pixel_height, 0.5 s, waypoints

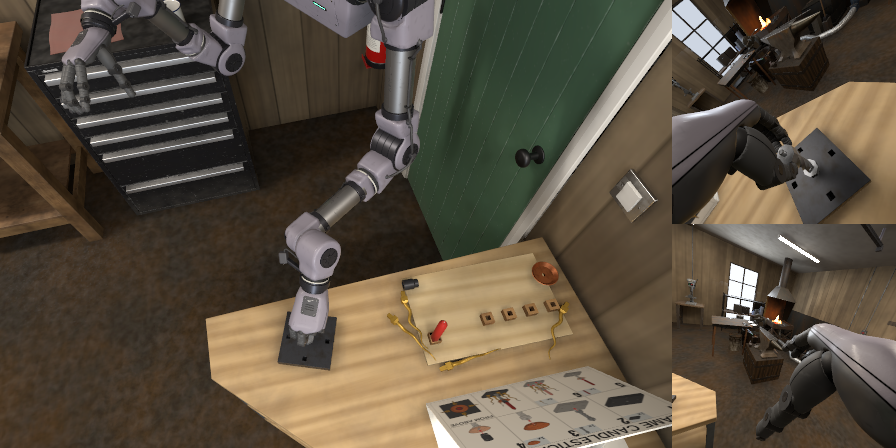R -482 613 680, 20 83 -53, -45 -40 -80, 96, tips 15 -12 123, 26 105 124, 5 106 125, -16 106 122, -40 102 103. L -86 975 314, 1 100 1, 27 -1 96, 23, tips 15 -27 124, 22 -65 125, 5 -64 125, -12 -43 56, -28 -40 51. Base. Camera 1100, -1 85 52, 100 1 0

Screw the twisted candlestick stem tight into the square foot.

R106098488500500500500t500500500i500500500 L304325124501622502485t501482495i499511497m500507498r500501500l500500500 B500500500
